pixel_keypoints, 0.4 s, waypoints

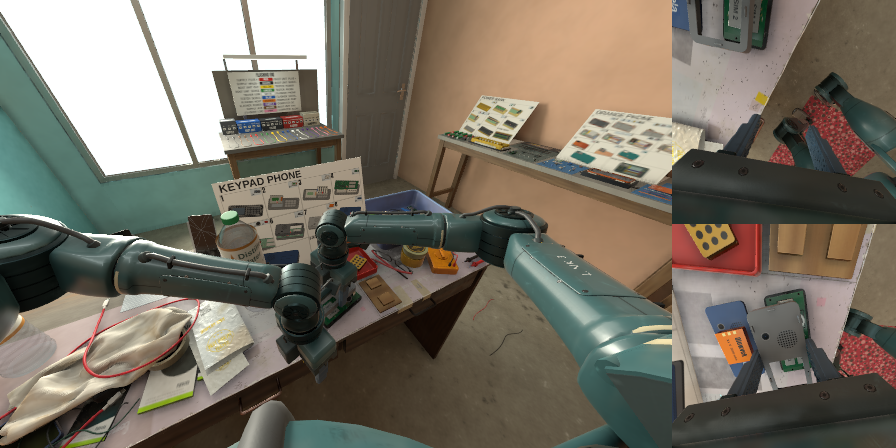R -8 178 577, -1 81 58, 71 42 -57, 57. L -53 262 435, 0 81 58, 68 43 -60, 64. Base. Head -14 36. Camera 530, 0 -81 -59

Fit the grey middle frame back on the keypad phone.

R504558512494596505512619516 L467650500 B500500500
